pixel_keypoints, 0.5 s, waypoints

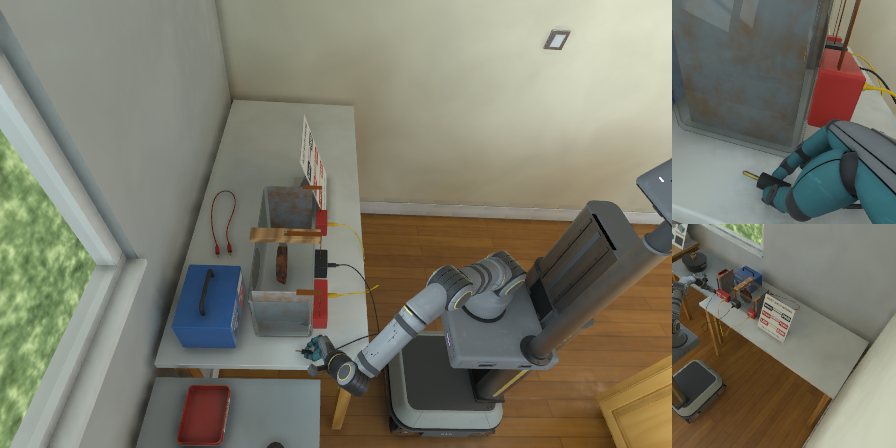R -80 361 1085, -65 45 61, 10 -75 65, 0, tips 13 32 104, 13 51 105, 5 38 52. Base. Camera 1906, 7 -65 -76

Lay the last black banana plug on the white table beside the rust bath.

R494674511466694512467687507t503512496i502487496m500500500 B500500500
